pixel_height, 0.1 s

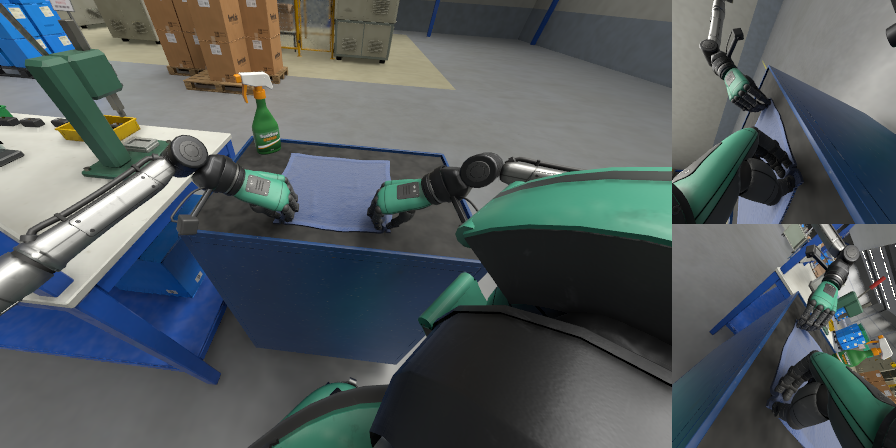R 128 368 360, -3 96 29, -99 -5 9, 8, tips 14 32 125, 21 56 126, 4 55 126, -13 52 122, -28 54 110. L -105 368 376, 10 90 42, -99 6 9, 6, tips 14 -35 124, 20 -59 125, 4 -53 126, -12 -53 122, -28 -54 110. Camera 386, 4 72 69, 100 -5 0

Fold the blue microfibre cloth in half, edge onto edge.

R382224014499500500492t501506499i500500499m500493499r500495500l501495500 L283216012500500501494t501495500i501505500m500505500r500506500l501505500
